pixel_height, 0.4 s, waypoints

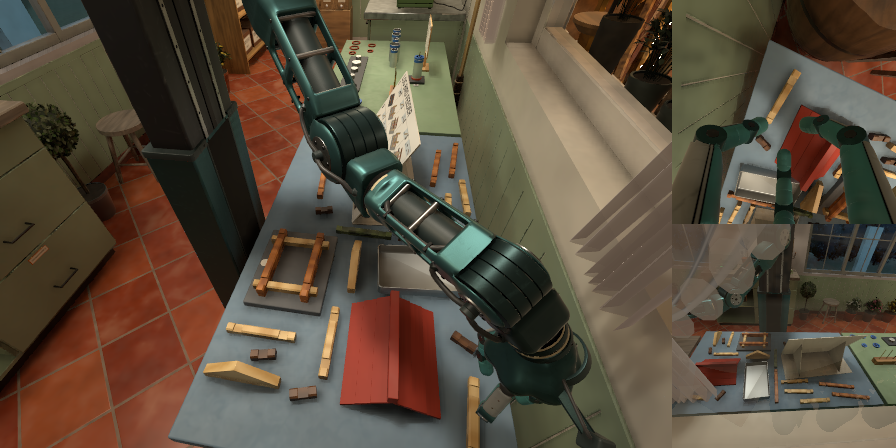R 215 494 156, 0 100 0, -96 0 29, 43, tips 0 -30 152, 26 15 153, -26 15 152. Base. Camera 666, -2 71 70, 100 3 0

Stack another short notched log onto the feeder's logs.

R478410071500500500501i500500500m500501500 B500500500
